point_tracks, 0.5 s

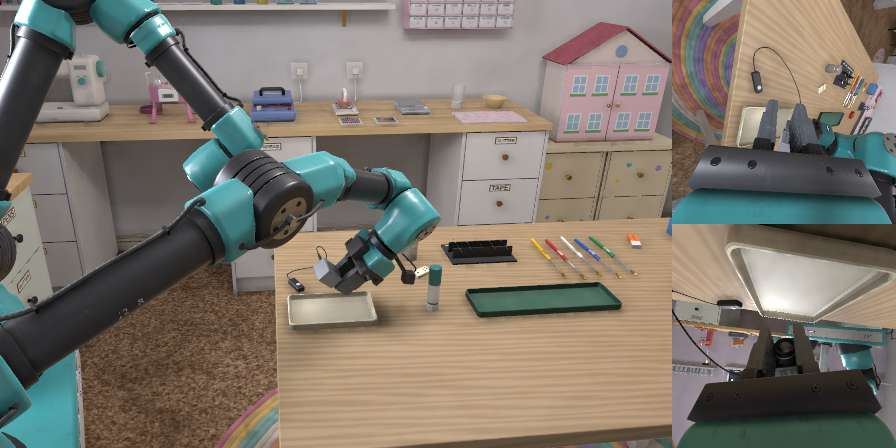R 11 112 1140, -72 66 24, 30 60 -74, 24. L -129 -1 1164, 47 51 72, 77 -63 -6, 18. Camera 1433, 0 -91 -41
0: (385.6, 240.3, 1.112)
1: (337.1, 272.6, 1.156)
2: (344.0, 287.7, 1.124)
10: (234.8, 189.7, 1.078)
11: (278.0, 216.6, 1.163)
12: (263.3, 228.7, 1.165)

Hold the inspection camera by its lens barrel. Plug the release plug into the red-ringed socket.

0: (372.1, 220.1, 1.161)
1: (344.0, 266.0, 1.209)
2: (347.8, 271.5, 1.194)
10: (205.5, 175.8, 1.141)
11: (244.1, 200.5, 1.236)
12: (230.7, 212.7, 1.234)
